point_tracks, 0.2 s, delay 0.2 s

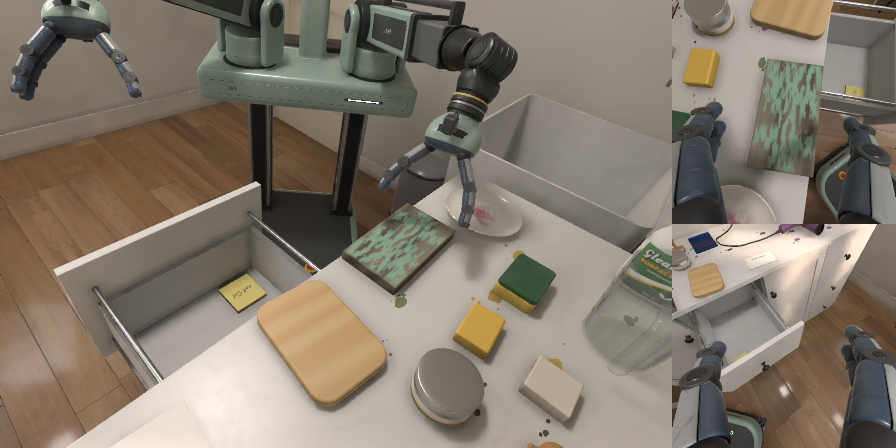R -388 -207 574, 11 99 -10, -96 8 -26, 126, tips 0 -75 146, 12 74 147, -12 74 147. L 147 -39 636, -40 90 15, -81 -43 40, 126, tips 0 76 144, 12 -74 146, -12 -74 146. Camera 1316, 11 -75 -66
0: (76.0, 12.8, 0.587)
1: (132.1, 87.3, 0.594)
2: (22.3, 85.7, 0.555)
3: (0.000, -0.075, 0.146)
4: (0.012, 0.074, 0.147)
5: (-0.012, 0.074, 0.147)
10: (454.5, 132.3, 0.617)
11: (384.9, 182.9, 0.665)
12: (463.8, 217.8, 0.607)
13: (0.000, 0.076, 0.144)
14: (0.012, -0.074, 0.146)
15: (-0.012, -0.074, 0.146)

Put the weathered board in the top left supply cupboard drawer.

0: (76.2, 12.7, 0.587)
1: (132.3, 87.2, 0.594)
2: (22.5, 85.5, 0.555)
10: (449.6, 137.4, 0.616)
11: (381.0, 187.8, 0.668)
12: (458.6, 223.1, 0.605)
13: (0.000, 0.077, 0.144)
14: (0.012, -0.076, 0.146)
15: (-0.012, -0.076, 0.146)
